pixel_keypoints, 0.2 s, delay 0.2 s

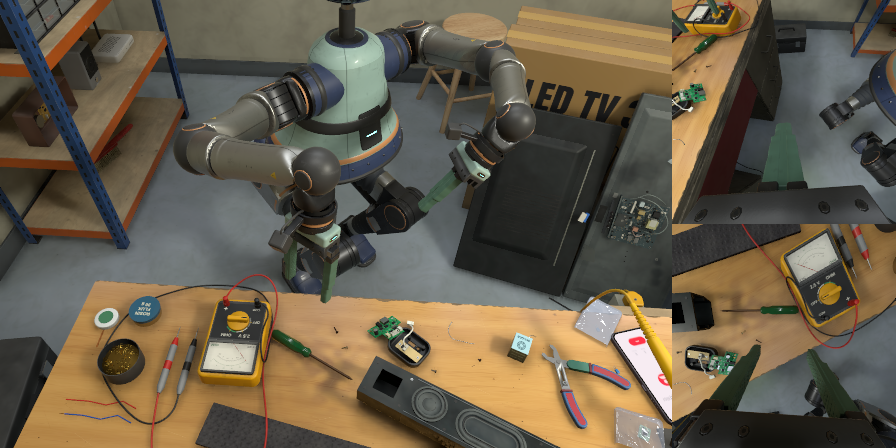R -47 100 846, -9 76 64, -78 -45 43, 68. L 179 -39 999, -61 62 50, -17 -71 68, 0. Camera 1521, 0 -68 -74

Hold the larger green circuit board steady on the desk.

R490506516512601513465580498 L626425516579484491585496487
